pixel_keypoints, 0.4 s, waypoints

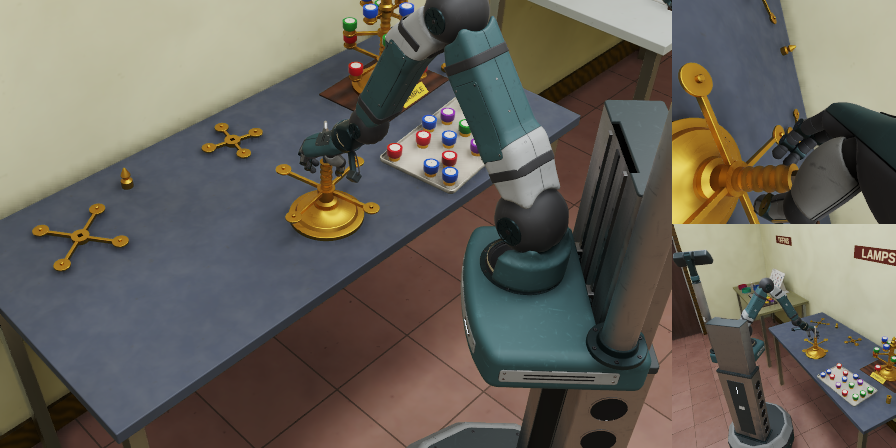R -21 -118 1810, 13 41 90, -93 -26 26, 40, tips 15 19 124, 24 74 125, 6 74 125. Base. Camera 1240, 0 -75 -66

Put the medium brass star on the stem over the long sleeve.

R479292442498362440470344443t500500500i500501500m500501500 B500500500
